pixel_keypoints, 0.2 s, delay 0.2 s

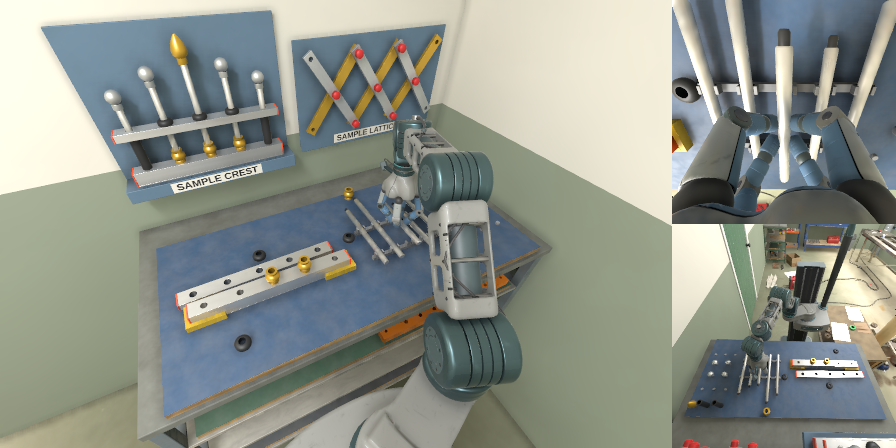R 188 -15 905, 4 78 62, 94 18 -29, 21, tips 0 -19 156, 20 0 156, 0 21 156, -19 0 157. Base. Head -25 43. Camera 684, 0 -73 -68

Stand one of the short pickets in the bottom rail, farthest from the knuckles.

R553423414541475427551478435t500521488i467500478m500466478r533500478 B500500500
